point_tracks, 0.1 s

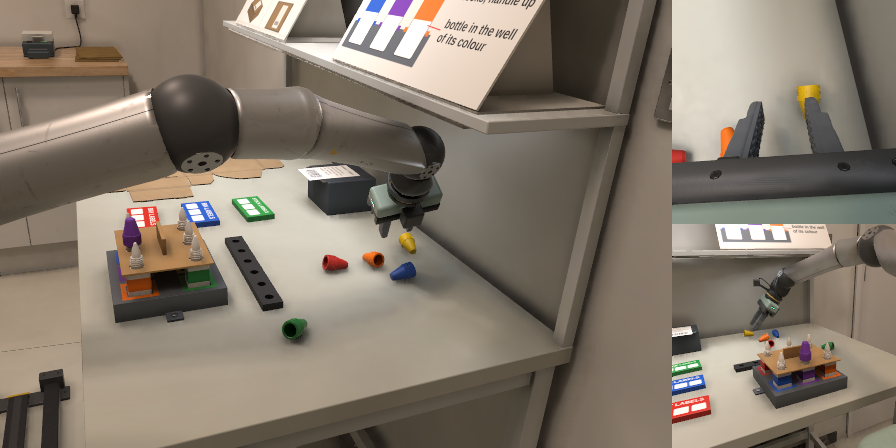R 107 5 1044, -5 48 87, 95 -23 19, 37. Base. Camera 465, 5 -92 -39
0: (405.9, 189.9, 0.940)
1: (380.2, 229.7, 1.039)
2: (410.0, 222.2, 1.050)
base: (0.000, 0.000, 0.000)

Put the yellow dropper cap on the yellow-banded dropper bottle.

0: (417.9, 190.7, 0.967)
1: (389.9, 230.2, 1.064)
2: (418.8, 223.7, 1.076)
